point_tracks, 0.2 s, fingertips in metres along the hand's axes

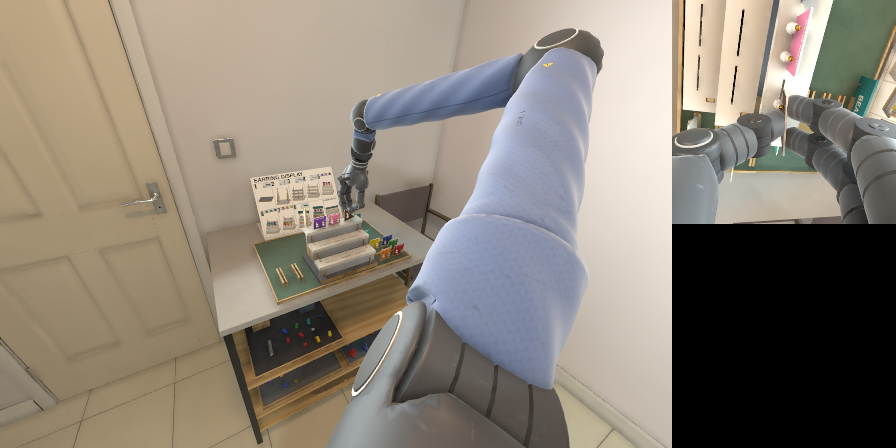R 53 -62 998, -13 76 63, -58 -58 58, 0, tips 0 -8 175, 15 9 177, -15 9 178. Base. Head -62 28. Camera 654, 0 -88 -48
0: (354.4, 180.1, 0.922)
1: (350.3, 208.4, 0.992)
2: (347.2, 205.6, 1.004)
3 thumb: (0.000, -0.008, 0.175)
4 index: (0.015, 0.009, 0.177)
5 middle: (-0.015, 0.009, 0.178)
base: (0.000, 0.000, 0.000)
head: (-1.083, 0.495)

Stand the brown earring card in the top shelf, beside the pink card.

0: (352.0, 180.3, 0.923)
1: (349.0, 209.2, 0.990)
2: (345.9, 206.5, 1.002)
3 thumb: (0.000, 0.016, 0.162)
4 index: (0.015, -0.011, 0.167)
5 middle: (-0.015, -0.012, 0.167)
head: (-1.082, 0.495)
